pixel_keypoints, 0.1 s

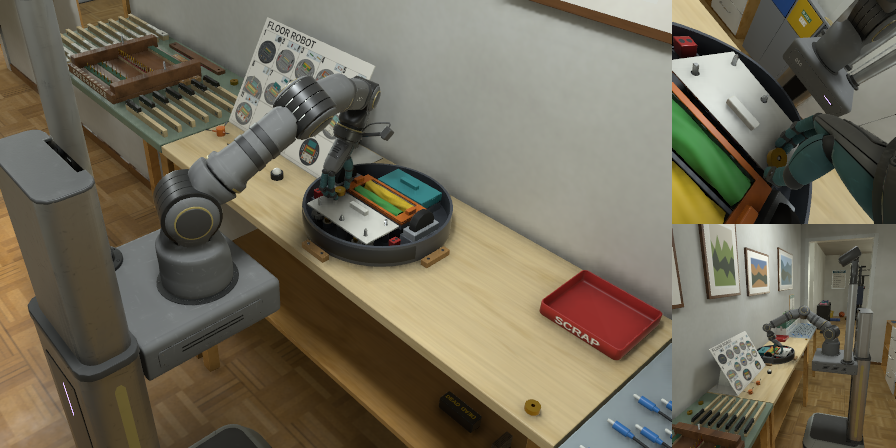R 8 -76 1555, 10 74 67, -71 53 -47, 29, tips 13 19 104, 20 60 105, 5 60 105. Base. Camera 922, 1 -81 -59

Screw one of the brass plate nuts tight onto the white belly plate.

R498383499509437503495459497t500501500i500500500m500500500 B500500500
